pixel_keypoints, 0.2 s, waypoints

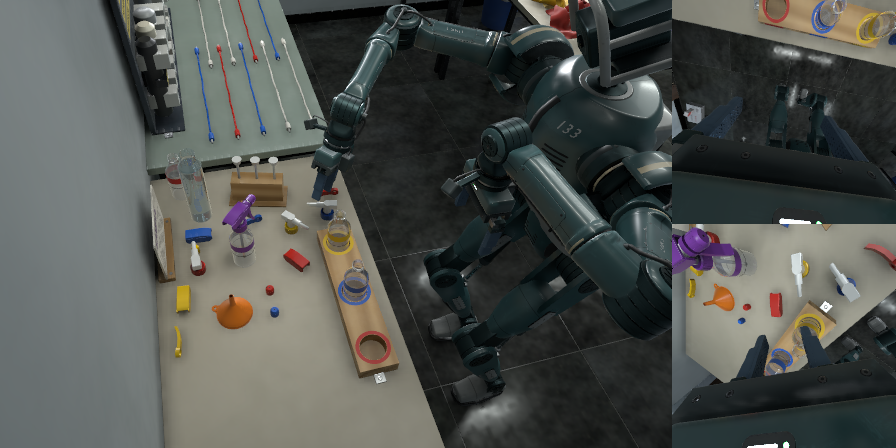R -32 -80 1205, -27 78 56, 44 -41 80, 46. L 259 0 962, -4 63 78, -21 -77 61, 110. Base. Camera 1087, 4 -63 -78

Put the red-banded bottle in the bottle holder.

R490374507466443509489439499 L652432500
